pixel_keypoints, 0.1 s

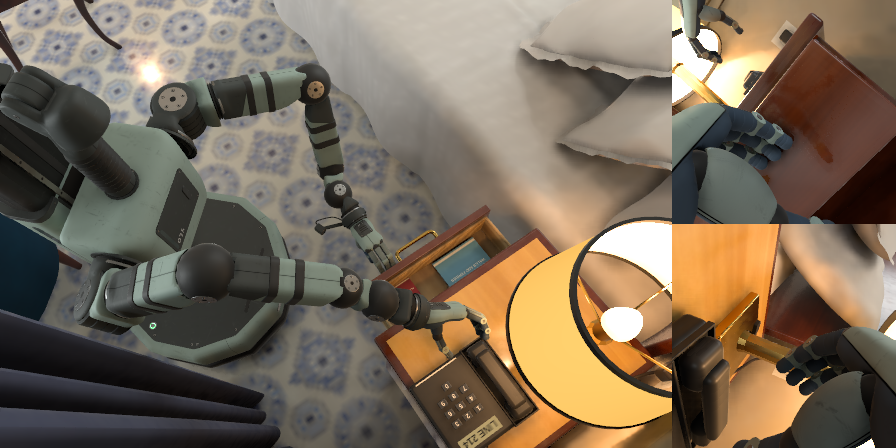R 239 221 965, 50 82 28, 83 -55 12, 58, tips 13 4 104, 17 75 105, 3 75 106, -10 75 102. L 104 102 1273, 43 79 44, -35 -30 89, 61, tips 13 -1 104, 18 -75 106, 3 -75 105, -11 -77 102. Camera 1247, -8 -37 -92

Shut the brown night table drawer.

R584598485597690487630656486t500500500i500500500m500500500r500500500 L531524487542570492559592486t499499500i500495499m501497500r500500500
